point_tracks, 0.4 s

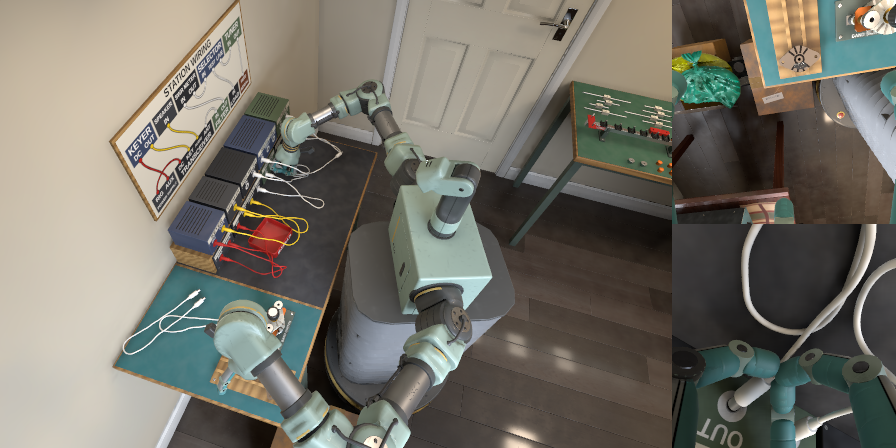R -205 -203 1546, -28 48 83, -15 83 -53, 0, tips 0 -12 133, 0 2 132, -10 4 132. L -166 304 847, -5 56 83, -6 -83 55, 142, tips 0 82 147, 71 -41 147, -71 -41 147. Base. Camera 1190, 5 -56 -83
0: (287.7, 151.0, 1.446)
1: (282.8, 168.6, 1.551)
2: (281.6, 172.6, 1.541)
3: (0.000, -0.012, 0.133)
4: (0.000, 0.002, 0.132)
5: (-0.010, 0.004, 0.132)
10: (249.8, 349.5, 0.748)
11: (258.6, 328.9, 0.892)
12: (255.1, 407.6, 0.802)
13: (0.000, 0.082, 0.147)
14: (0.071, -0.041, 0.147)
15: (-0.071, -0.041, 0.147)
base: (0.000, 0.000, 0.000)

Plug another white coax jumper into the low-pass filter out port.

0: (285.8, 150.7, 1.448)
1: (281.0, 168.3, 1.553)
2: (279.8, 172.3, 1.542)
3: (0.000, 0.001, 0.124)
4: (-0.015, -0.009, 0.117)
5: (0.005, -0.003, 0.119)
10: (249.9, 349.6, 0.748)
11: (258.7, 328.9, 0.892)
12: (255.1, 407.6, 0.802)
